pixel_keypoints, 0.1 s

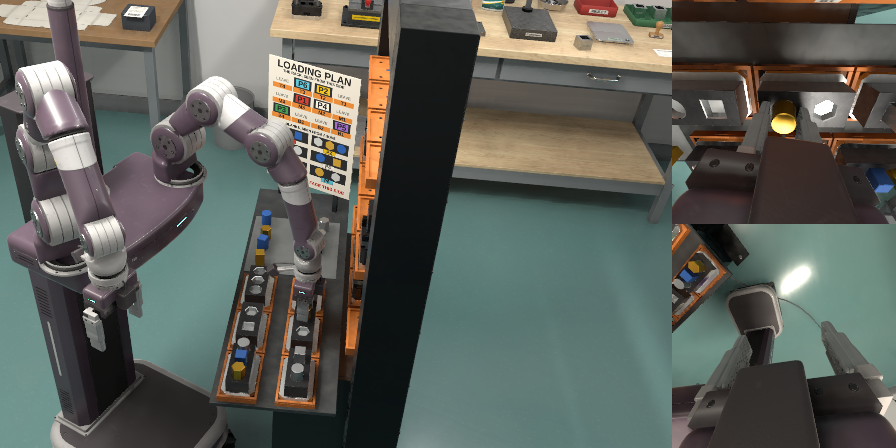R -424 198 1407, -7 79 61, -47 51 -72, 94. L -81 226 1895, -7 79 61, -22 58 -78, 36. Base. Camera 1399, 7 -79 -60

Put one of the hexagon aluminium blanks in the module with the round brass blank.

R275582500301625500261678500 L470562491465625491471604491 B500500500
